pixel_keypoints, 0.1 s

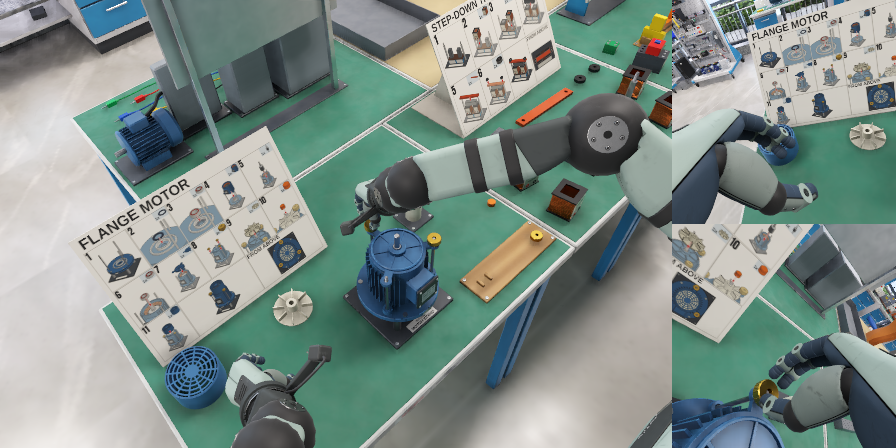R 63 -6 919, 9 62 78, -32 -72 62, 16, tips 13 27 103, 20 55 105, 5 55 105, -9 35 48. L -89 211 714, 29 17 94, 91 26 -33, 38, tips 13 -14 104, 20 -65 106, 5 -65 106, -8 -34 56. Base. Camera 902, -10 -63 -77

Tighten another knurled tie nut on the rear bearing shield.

R532427504544504504526487502t500494501i500501500m500502500r500500500 L397734501454728502421708500t500500500i500500500m500500500r500500500 B500500500
